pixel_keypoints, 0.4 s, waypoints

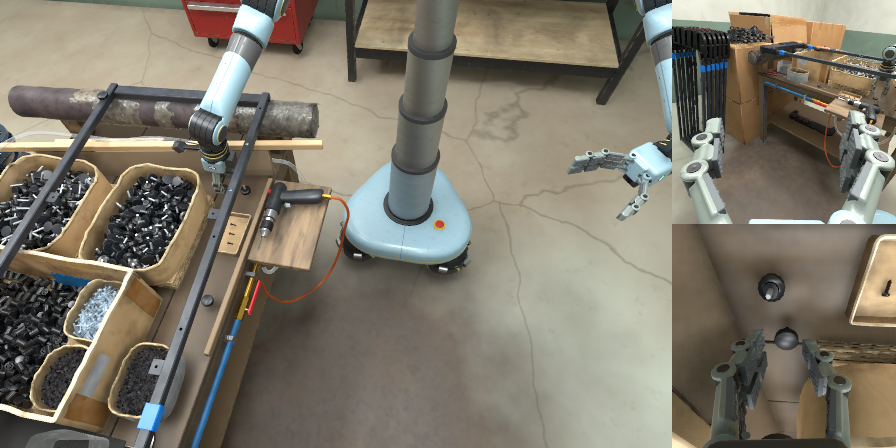R -305 -112 1147, -9 45 89, -15 88 -46, 38. L 487 -62 797, -90 42 -12, -42 -77 48, 104. Camera 938, -6 -53 -84

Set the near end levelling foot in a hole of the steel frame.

R382409523392434521386460521 L807411500
